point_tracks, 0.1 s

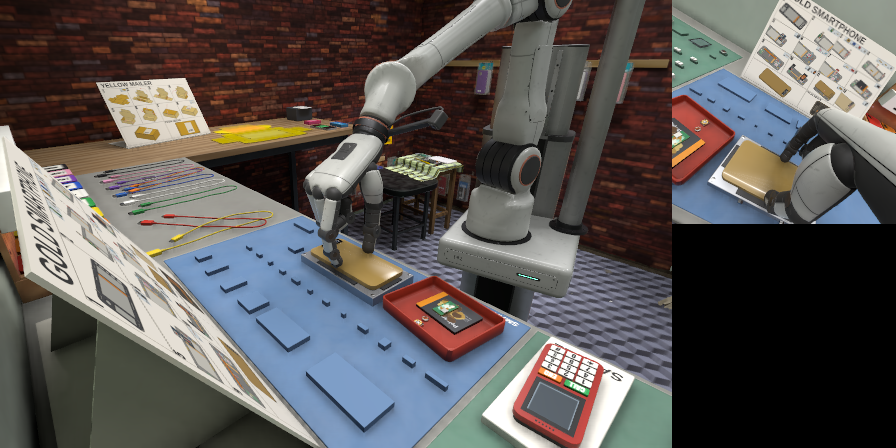R 28 44 633, 9 94 31, -77 27 -58, 32, tips 22 31 177, 22 104 178, 9 64 89, -14 61 80, -31 59 73. Base. Camera 344, -1 -91 -41
0: (345.9, 180.0, 0.595)
1: (362.3, 243.8, 0.648)
2: (340.2, 253.0, 0.618)
3: (0.022, 0.031, 0.177)
4: (0.022, 0.104, 0.178)
5: (0.009, 0.064, 0.089)
6: (-0.014, 0.061, 0.080)
7: (-0.031, 0.059, 0.073)
base: (0.000, 0.000, 0.000)

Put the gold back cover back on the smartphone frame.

0: (346.9, 184.2, 0.598)
1: (360.3, 248.5, 0.647)
2: (344.7, 255.2, 0.626)
3: (0.023, 0.050, 0.173)
4: (0.024, 0.086, 0.175)
6: (-0.015, 0.060, 0.080)
7: (-0.030, 0.059, 0.073)
